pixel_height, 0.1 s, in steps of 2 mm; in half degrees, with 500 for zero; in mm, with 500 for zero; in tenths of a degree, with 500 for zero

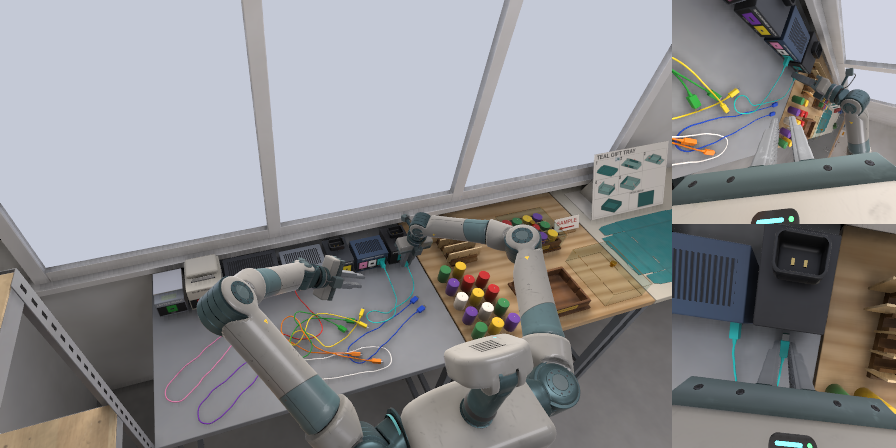R 317 1306 1101, -5 98 17, 95 0 30, 15. L 110 1125 866, 70 59 39, 30 -75 60, 20. Base. Camera 1348, 2 71 71, 100 -3 0

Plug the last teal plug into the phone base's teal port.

R403260021500500500485 L358280112500500500500 B500500500
